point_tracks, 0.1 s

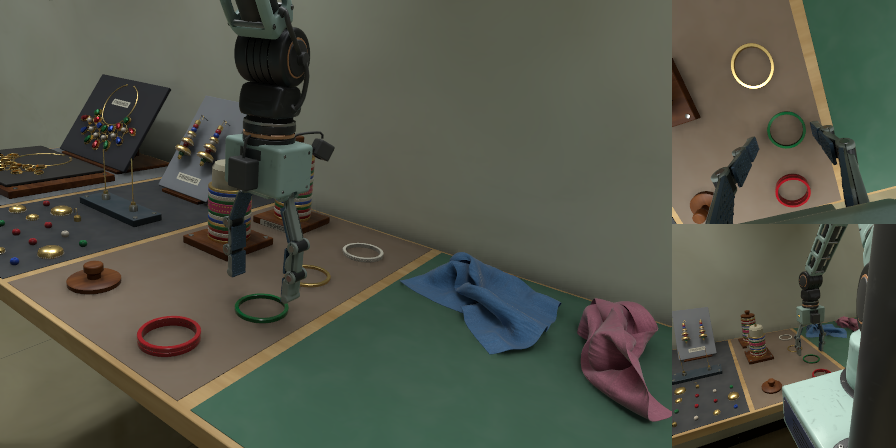R -98 68 690, -9 94 33, 78 28 -56, 89. Base. Camera 355, 9 -94 -34
0: (265.7, 187.8, 0.649)
1: (234.0, 261.2, 0.720)
2: (291.7, 288.4, 0.659)
base: (0.000, 0.000, 0.000)

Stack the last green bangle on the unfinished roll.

0: (266.5, 190.8, 0.647)
1: (234.9, 264.4, 0.718)
2: (292.9, 291.7, 0.656)
